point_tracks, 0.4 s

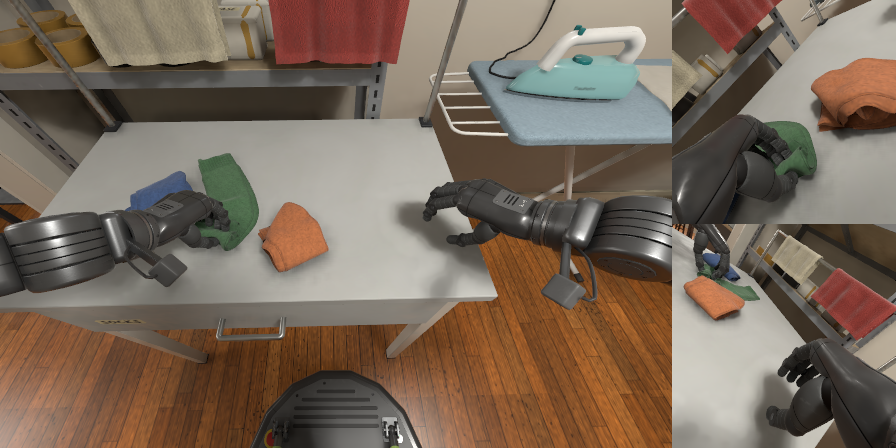R 183 4 455, -27 30 91, -66 -75 5, 40, tips 15 19 125, 21 74 125, 4 75 125, -13 75 122, -27 77 109. L -220 18 489, 7 40 92, -35 87 -35, 15, tips 15 -32 125, 21 -63 126, 4 -62 125, -13 -61 122, -28 -61 109. Base. Head 0 46. Camera 1254, 0 -57 -82
0: (500.1, 198.4, 0.345)
1: (453.1, 238.6, 0.453)
2: (429.4, 212.1, 0.456)
3: (0.015, 0.019, 0.125)
4: (0.021, 0.074, 0.125)
5: (0.004, 0.075, 0.125)
6: (-0.013, 0.075, 0.122)
7: (-0.027, 0.077, 0.109)
10: (175.8, 202.4, 0.379)
11: (211.3, 241.1, 0.483)
12: (220.9, 224.4, 0.495)
13: (0.015, -0.032, 0.125)
14: (0.021, -0.063, 0.126)
15: (0.004, -0.062, 0.125)
16: (-0.013, -0.061, 0.122)
17: (-0.028, -0.061, 0.109)
base: (0.000, 0.000, 0.000)
head: (-0.001, 0.797)

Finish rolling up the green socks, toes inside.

0: (500.1, 198.5, 0.345)
1: (453.1, 238.6, 0.453)
2: (429.4, 212.2, 0.456)
3: (0.015, 0.020, 0.124)
4: (0.021, 0.075, 0.125)
6: (-0.012, 0.075, 0.121)
10: (177.9, 200.4, 0.382)
11: (214.9, 235.8, 0.488)
12: (220.3, 226.3, 0.495)
13: (0.015, -0.040, 0.125)
14: (0.021, -0.053, 0.126)
15: (0.004, -0.054, 0.126)
16: (-0.013, -0.053, 0.122)
17: (-0.027, -0.053, 0.109)
